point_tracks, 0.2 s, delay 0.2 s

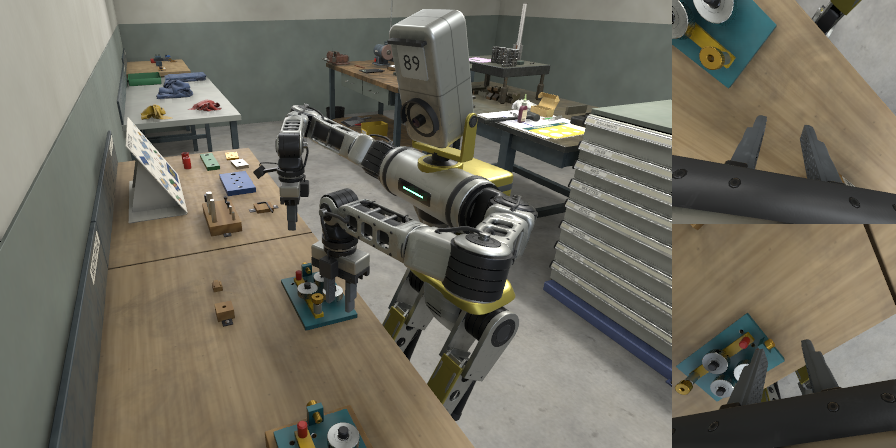R -115 -6 1232, -1 90 44, 1 -44 90, 40. L 8 156 948, 0 90 44, 77 28 -57, 40. Base. Camera 690, 0 -90 -44
0: (290.1, 178.1, 1.179)
1: (290.7, 225.7, 1.205)
2: (292.8, 215.8, 1.259)
10: (339.0, 248.2, 0.895)
11: (350.7, 305.1, 0.931)
12: (327.9, 294.2, 0.966)
base: (0.000, 0.000, 0.000)

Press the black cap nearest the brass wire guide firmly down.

done
